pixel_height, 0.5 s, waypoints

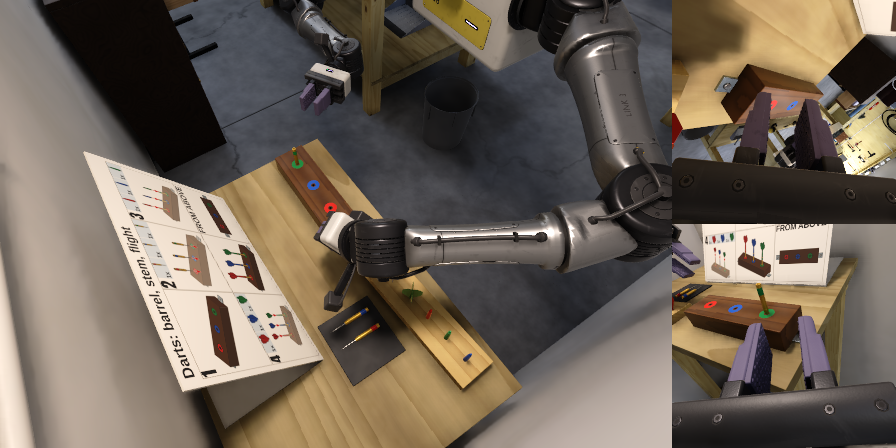R -95 613 684, -49 0 -87, -87 0 49, 26. L -48 603 332, -47 72 51, -72 -64 25, 24. Camera 702, -6 86 51, 100 6 0

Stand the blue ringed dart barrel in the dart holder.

R311103089 L354275070449539477500
